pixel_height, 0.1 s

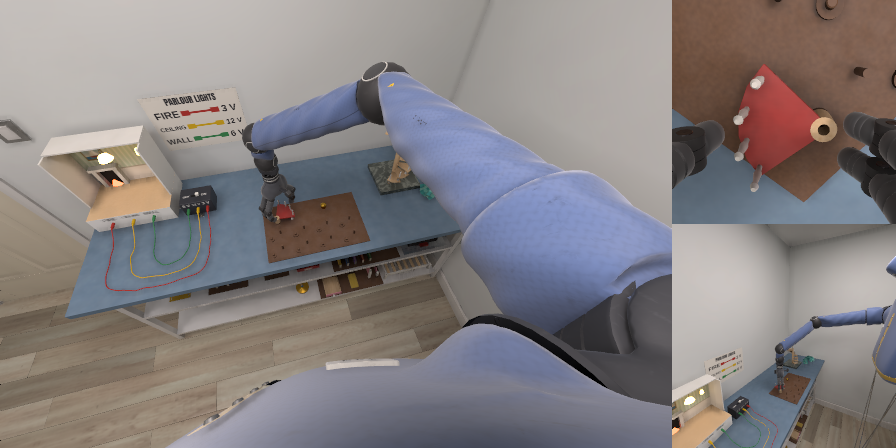R -231 863 694, 2 100 2, -64 3 -77, 91, tips 0 -58 177, 15 55 178, -15 55 178. Base. Head -14 54. Camera 933, 0 82 58, 100 0 0

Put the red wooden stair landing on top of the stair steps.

R281211046501500501488t500504500i500492500m500492500 B500500500
